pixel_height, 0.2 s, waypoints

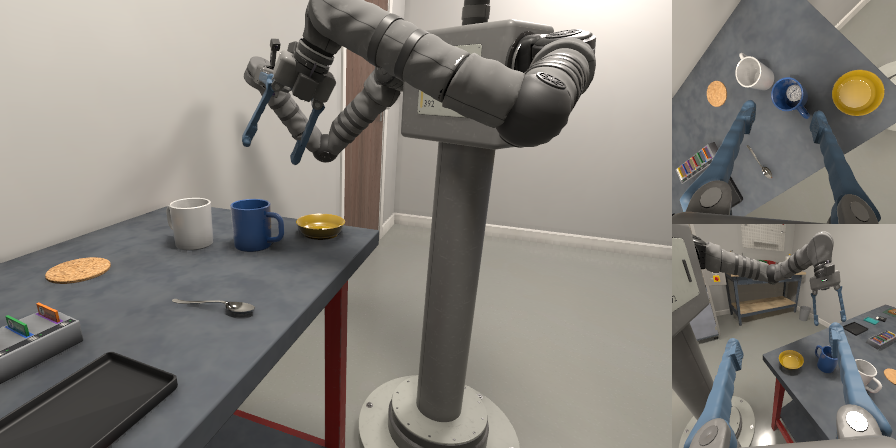R -108 8 1109, 50 17 -85, -81 -26 -52, 124. L -117 107 768, -45 87 21, 88 39 28, 80. Camera 318, 0 32 95, 100 -1 0

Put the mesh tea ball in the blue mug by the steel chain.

done
